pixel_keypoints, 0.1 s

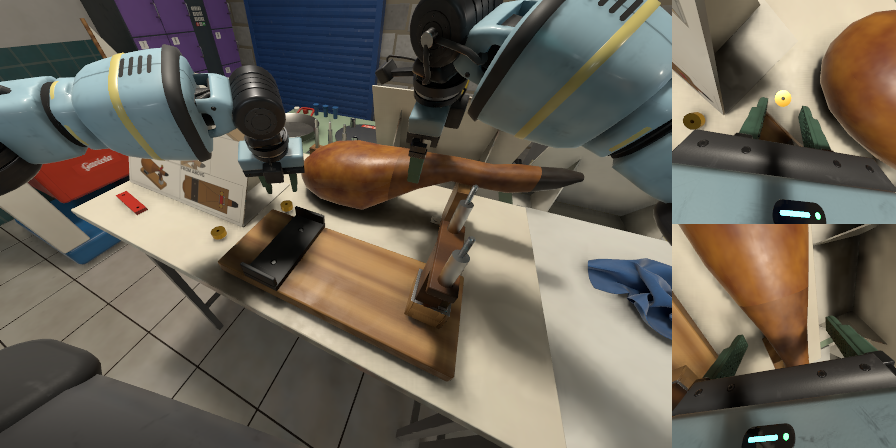R 167 -138 435, 18 43 89, 40 -85 33, 110. L -122 -84 507, -5 40 91, 99 -10 10, 44. Base. Head 14 45. Camera 376, 0 -71 -70

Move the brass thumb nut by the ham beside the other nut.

R597324548574442538592368535 L437400535 B500500500
